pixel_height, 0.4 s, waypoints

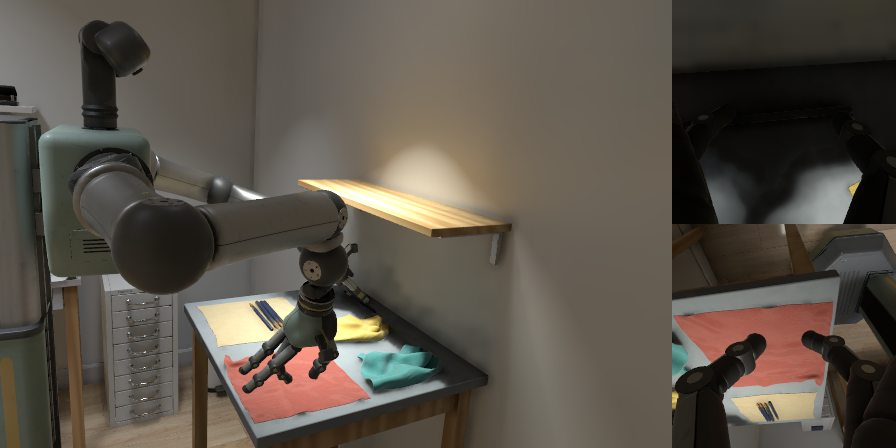R -31 451 772, -12 97 22, -91 -1 -42, 30, tips 0 -25 145, 23 103 129, 0 23 147, -23 98 133. L 104 520 1374, 66 70 26, 34 3 -94, 85, tips 0 52 145, 23 -97 134, 0 -50 147, -23 -98 133. Base. Camera 560, 2 22 98, 100 -7 0

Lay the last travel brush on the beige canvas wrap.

R300372109500500500501t500500500i500500500m500500500r500505495 L366293037500500500501t500500500i500495496m500500500r500496496 B500500500
